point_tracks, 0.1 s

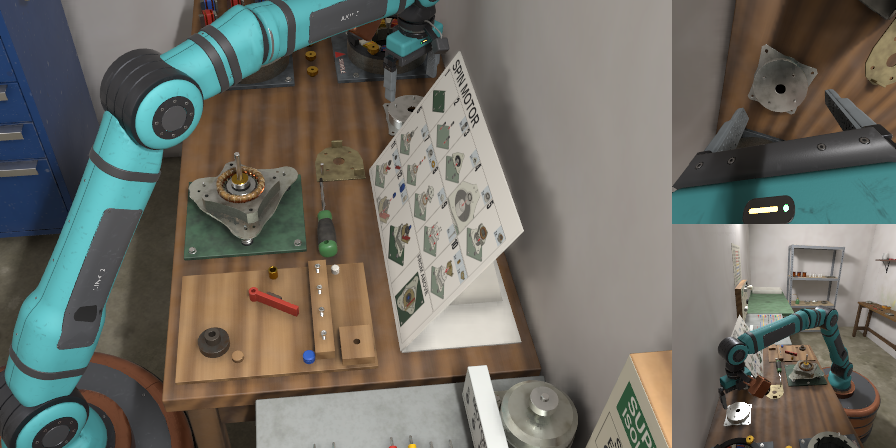R 151 -284 1517, 1 69 73, -75 49 -45, 108. Camera 1801, -1 -69 -73
0: (414.2, 28.8, 1.430)
1: (432.2, 68.6, 1.546)
2: (387.5, 94.3, 1.488)

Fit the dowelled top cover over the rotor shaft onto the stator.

0: (415.0, 41.4, 1.453)
1: (432.9, 79.4, 1.569)
2: (388.9, 105.5, 1.512)
